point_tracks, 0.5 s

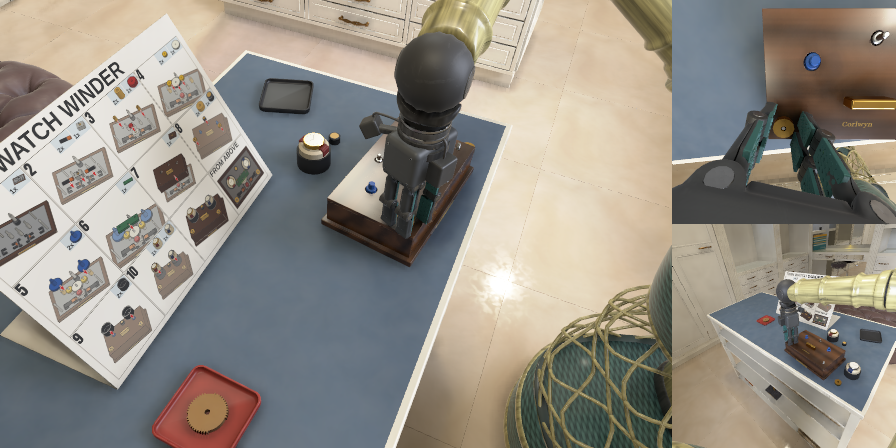R 103 -17 769, -3 66 75, 75 -49 45, 31. Base. Camera 653, 3 -65 -76
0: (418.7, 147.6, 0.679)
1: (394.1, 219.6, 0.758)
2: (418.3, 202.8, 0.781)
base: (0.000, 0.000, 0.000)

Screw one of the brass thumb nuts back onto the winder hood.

0: (418.5, 147.4, 0.679)
1: (398.5, 215.5, 0.763)
2: (413.8, 206.4, 0.775)
